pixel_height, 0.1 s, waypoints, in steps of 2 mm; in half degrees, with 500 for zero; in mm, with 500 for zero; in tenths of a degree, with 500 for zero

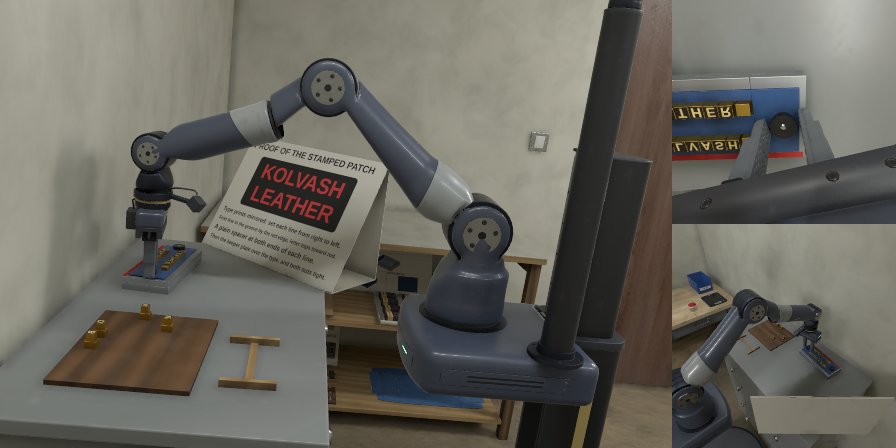R -314 388 1093, 0 100 0, 19 0 -98, 31. Base. Camera 1379, 3 23 97, 99 -11 0

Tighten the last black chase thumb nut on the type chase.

R149266496500474500500 B500500500
